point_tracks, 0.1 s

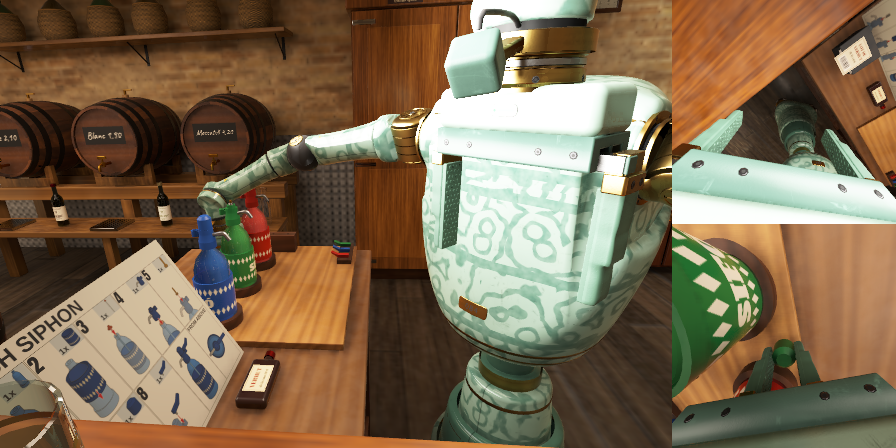R -309 122 1151, 16 94 31, -98 12 14, 28. L 131 23 295, 3 95 32, -56 -25 79, 110. Base. Camera 531, -4 -94 -33
0: (221.2, 226.4, 1.114)
1: (238.9, 263.3, 1.148)
2: (223.5, 265.0, 1.155)
10: (527.0, 86.1, 0.256)
11: (441.0, 230.5, 0.346)
12: (601.5, 285.0, 0.244)
base: (0.000, 0.000, 0.000)

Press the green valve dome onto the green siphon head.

0: (217.4, 211.1, 1.099)
1: (234.0, 249.2, 1.134)
2: (221.4, 250.6, 1.139)
10: (528.0, 85.8, 0.256)
11: (441.6, 230.2, 0.346)
12: (602.4, 284.7, 0.244)
